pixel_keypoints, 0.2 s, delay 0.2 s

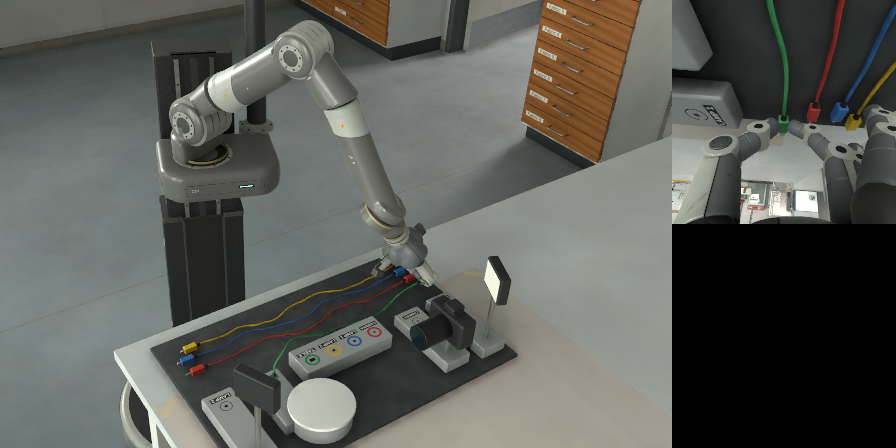R 213 130 2007, 39 58 72, -57 -46 68, 9, tips 0 -18 175, 30 108 169, 0 15 177, -30 105 172. Base. Camera 1285, 4 -82 -57

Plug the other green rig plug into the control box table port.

R568528496587573498581566495t500503499i500494504m500495498r500496502 B500500500
